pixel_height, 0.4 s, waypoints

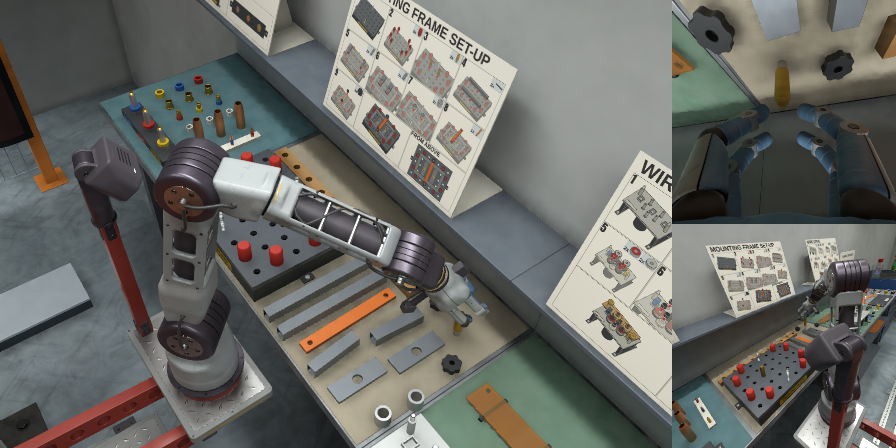R 263 1061 777, 55 81 21, -36 0 93, 30, tips 19 -23 147, 18 23 147, -18 23 146, -18 -22 146. Base. Camera 1161, 0 73 68, 100 0 0

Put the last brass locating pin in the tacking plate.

R465311072500500500501t500500500i500500500m500500500r500501500 B500500500
